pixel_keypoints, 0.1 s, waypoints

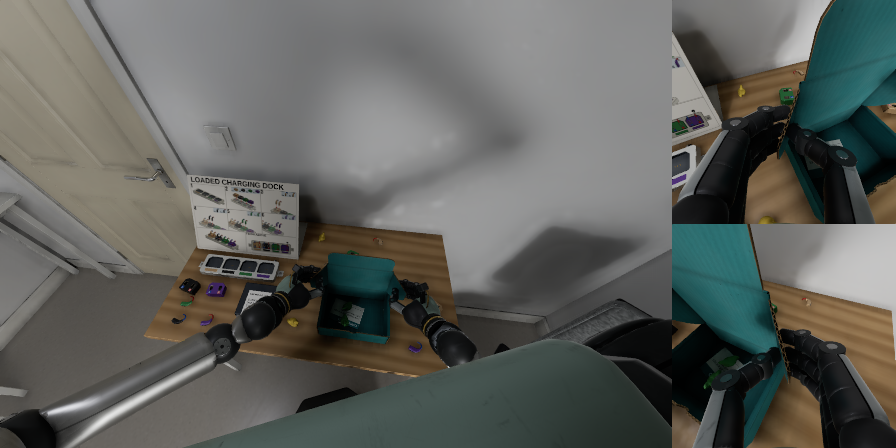R 189 197 733, -28 -29 92, 94 -29 19, 0, tips 0 -11 143, 23 2 145, 0 5 145, -23 7 145. L -61 159 740, 47 -23 85, 82 47 -33, 0, tips 0 11 143, 23 -2 144, 0 -4 147, -23 -8 145. Base. Head -14 50. Camera 1648, 0 -64 -77

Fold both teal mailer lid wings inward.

R569646497552602501559601498t500516492i500490495m500490496r500491497 L466621488485585498480582494t500483492i500506497m500514493r500508497 B500500500 E501499
